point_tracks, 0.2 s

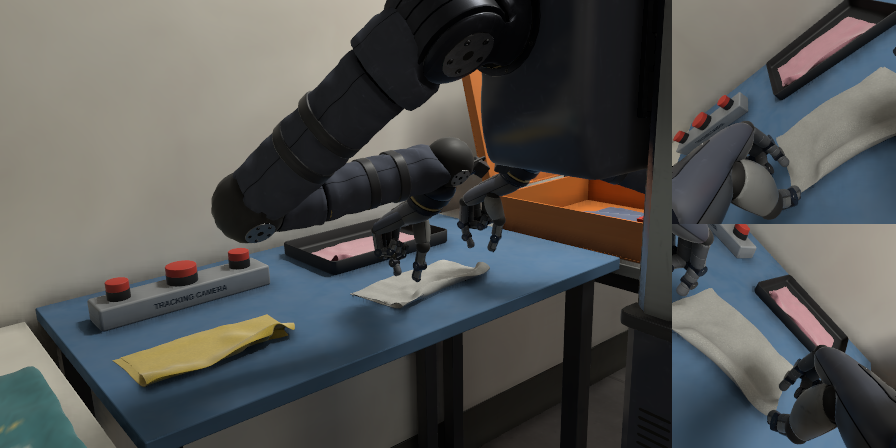R 267 34 1240, 5 96 27, -76 -13 63, 15, tips 15 26 125, 15 68 125, 7 43 74, -10 40 66, -21 39 60. L 117 77 1124, 6 96 26, 68 15 -72, 14, tips 15 -26 125, 16 -68 126, 6 -43 74, -10 -40 66, -21 -39 59. Base. Camera 441, -6 -96 -26
0: (480.0, 177.6, 1.209)
1: (488.5, 243.0, 1.229)
2: (471.4, 240.1, 1.251)
3: (0.015, 0.026, 0.125)
4: (0.015, 0.068, 0.125)
5: (0.007, 0.043, 0.074)
6: (-0.010, 0.040, 0.066)
7: (-0.021, 0.039, 0.060)
10: (402.8, 199.4, 1.093)
11: (413.2, 271.5, 1.112)
12: (397.7, 267.3, 1.137)
13: (0.015, -0.026, 0.125)
14: (0.016, -0.068, 0.126)
15: (0.006, -0.043, 0.074)
16: (-0.010, -0.040, 0.066)
17: (-0.021, -0.039, 0.059)
base: (0.000, 0.000, 0.000)

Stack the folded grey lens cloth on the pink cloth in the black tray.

0: (480.0, 183.6, 1.209)
1: (488.5, 248.8, 1.230)
2: (471.3, 245.9, 1.252)
3: (0.015, 0.025, 0.125)
4: (0.015, 0.068, 0.126)
5: (0.006, 0.043, 0.074)
10: (403.5, 205.7, 1.094)
11: (414.0, 277.6, 1.113)
12: (398.3, 273.3, 1.138)
14: (0.015, -0.068, 0.126)
17: (-0.021, -0.039, 0.060)
